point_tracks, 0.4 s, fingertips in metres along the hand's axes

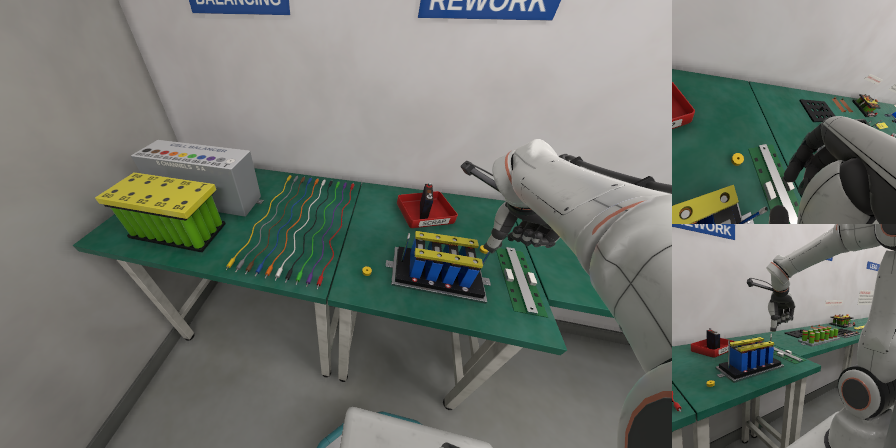R 417 51 656, 0 73 68, 89 -32 34, 19, tips 24 38 155, 24 95 157, 9 62 106, -14 57 94, -30 55 85. Base. Camera 626, 0 -74 -67
0: (526.1, 206.2, 0.574)
1: (497.1, 246.3, 0.649)
2: (507.6, 240.9, 0.662)
3 thumb: (0.024, 0.038, 0.155)
4 index: (0.024, 0.095, 0.157)
5 middle: (0.009, 0.062, 0.106)
6 ring: (-0.014, 0.057, 0.094)
7 little: (-0.030, 0.055, 0.085)
base: (0.000, 0.000, 0.000)

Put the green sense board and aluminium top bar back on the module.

0: (553.8, 212.6, 0.595)
1: (520.3, 248.5, 0.675)
2: (536.0, 248.7, 0.674)
3 thumb: (0.024, 0.037, 0.155)
4 index: (0.024, 0.094, 0.157)
5 middle: (0.008, 0.062, 0.106)
7 little: (-0.030, 0.055, 0.084)
